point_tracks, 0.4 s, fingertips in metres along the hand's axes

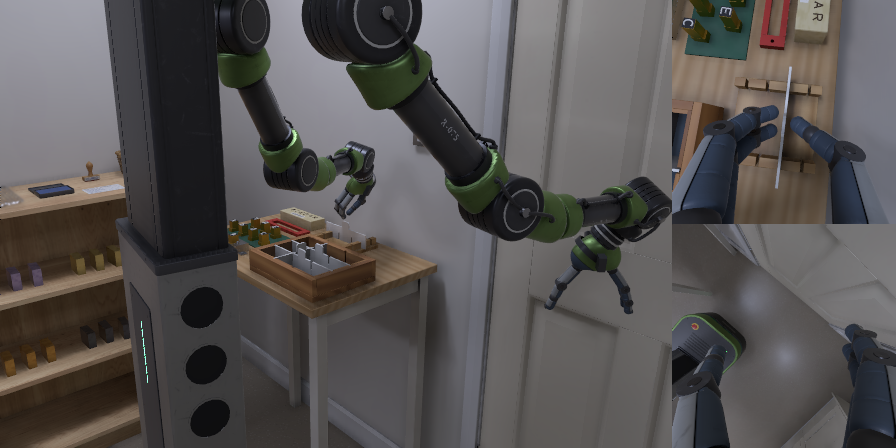R 511 161 1203, 7 89 45, 99 -1 -13, 126, tips 0 -75 146, 12 74 147, -12 74 147. L 31 -38 1843, -37 72 58, 74 -15 66, 13, tips 0 16 145, 12 -14 146, -12 -14 146. Base. Camera 639, 0 -95 -31
0: (595.2, 250.8, 1.149)
1: (550.0, 302.0, 1.212)
2: (625.6, 302.9, 1.193)
3 thumb: (0.000, -0.075, 0.146)
4 index: (0.012, 0.074, 0.147)
5 middle: (-0.012, 0.074, 0.147)
10: (360.5, 181.3, 1.773)
11: (348.9, 210.1, 1.854)
12: (341.2, 211.5, 1.832)
13 thumb: (0.000, 0.016, 0.145)
14 index: (0.012, -0.014, 0.146)
15 middle: (-0.012, -0.014, 0.146)
base: (0.000, 0.000, 0.000)

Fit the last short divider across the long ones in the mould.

0: (595.3, 250.9, 1.149)
1: (550.1, 302.0, 1.213)
2: (625.7, 302.9, 1.193)
10: (360.3, 192.2, 1.783)
11: (348.8, 220.3, 1.864)
12: (341.1, 221.9, 1.842)
